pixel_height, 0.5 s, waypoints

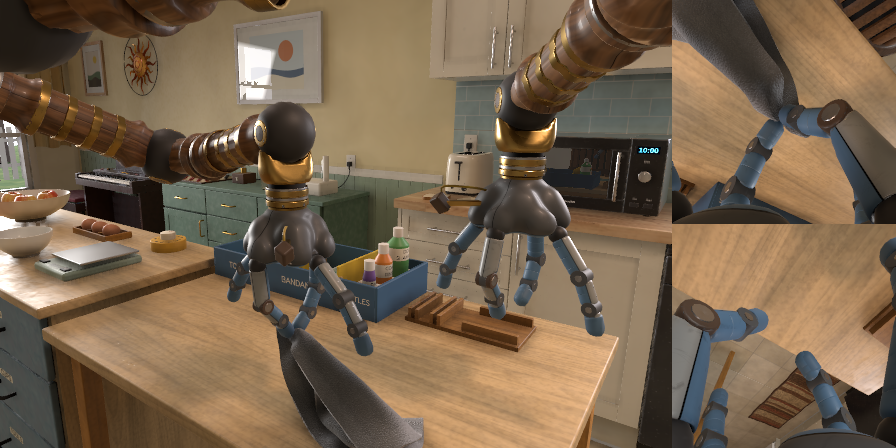R 254 268 665, 0 100 0, 74 0 68, 47, tips 0 -35 179, 116 0 177, 0 32 178, -116 0 177. L -67 310 668, 1 100 0, -67 0 -74, 2, tips 0 7 176, 139 0 161, 0 -15 177, -139 0 161. Base. Camera 437, 0 23 97, 100 0 0

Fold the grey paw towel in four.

R510299169500500500501t500500500i500500500m500501500r500500500 L290324129500500501498t500489493i500500500m500511494r500500500 B500500500
